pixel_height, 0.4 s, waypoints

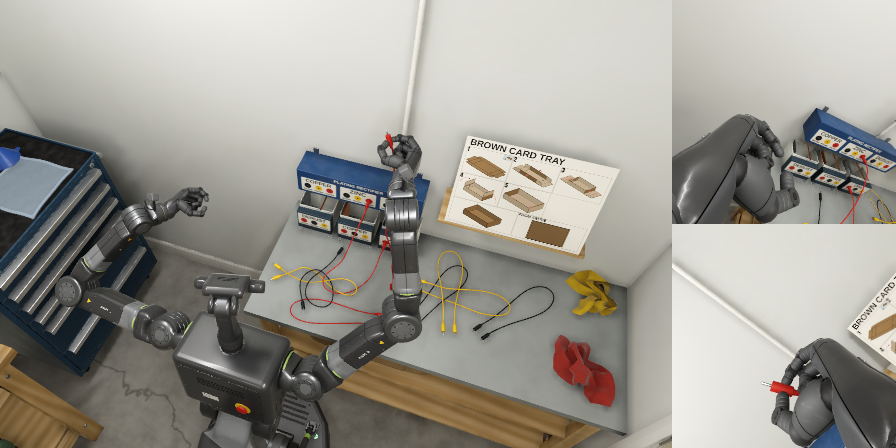R 117 843 870, -55 2 84, 84 0 55, 2, tips 17 34 107, 19 56 107, 6 45 62, -10 43 56, -22 42 51. L -415 1230 979, 91 42 2, 2 0 -100, 10, tips 17 -29 107, 18 -65 108, 6 -43 74, -10 -40 66, -21 -39 60. Base. Camera 1602, -1 81 59, 100 1 0

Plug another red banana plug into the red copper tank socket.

R413155716481494486498t502509495i502492495m500500500r500500500l500500500 L208204372500500500501t500500500i500500500m500500500r500500499l500500499 B500500500
